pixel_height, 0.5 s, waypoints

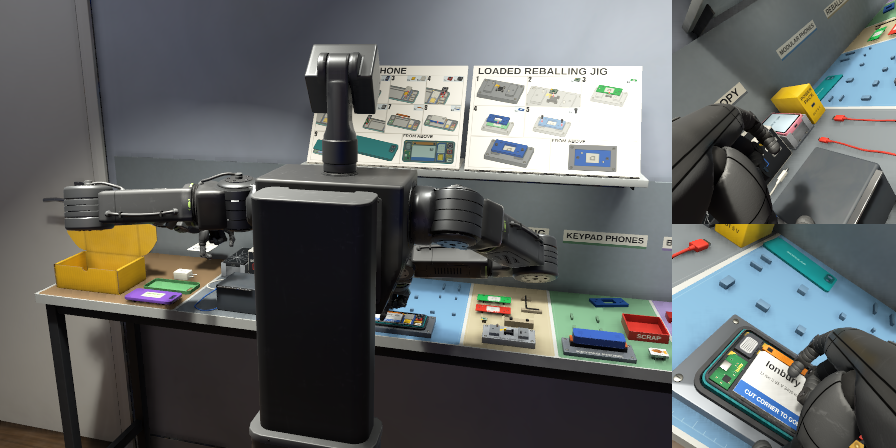R 122 627 1421, -23 97 -1, 26 7 96, 39, tips 13 4 97, 13 74 97, 6 37 62, -8 34 55, -18 33 49. L -305 495 1530, 33 94 6, -71 29 -65, 39, tips 12 -4 96, 12 -74 97, 5 -36 62, -8 -33 55, -18 -33 49. Base. Camera 667, 0 26 96, 100 0 0

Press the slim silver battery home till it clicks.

R382316037495499502501t500500500i500500500m500500500r500500500l500500500 L220251172500500500501t500500500i500500500m500500500r500500500l500500500 B500500500
